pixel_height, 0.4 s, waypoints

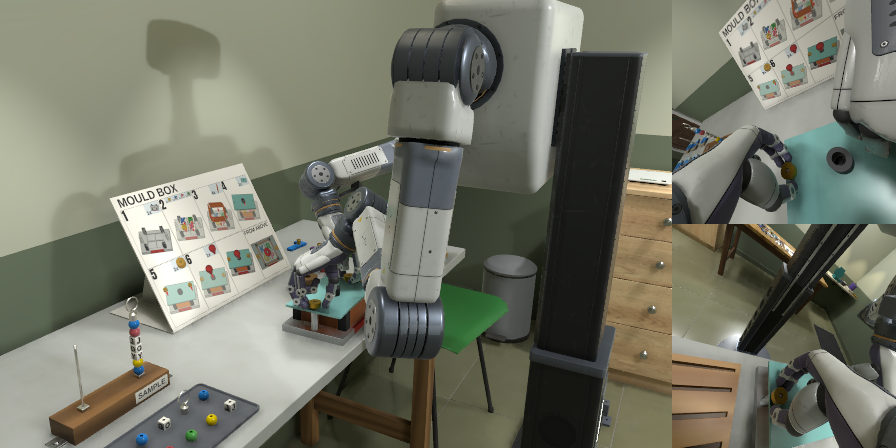R 32 497 1219, 0 100 0, 58 0 -82, 27, tips 15 25 124, 24 68 125, 6 67 126, -10 40 66, -22 39 59. L -38 497 1079, 0 100 -1, 99 0 -15, 26, tips 15 -26 124, 24 -68 125, 6 -67 125, -10 -40 66, -21 -39 60. Base. Camera 574, 0 30 95, 100 -1 0

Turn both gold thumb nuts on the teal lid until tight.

R349274077500511500488t500506500i500492500m500497500r500500500l500500499 L314300077500511500490t501498500i500506500m500504500r500500500l500500500 B500500500
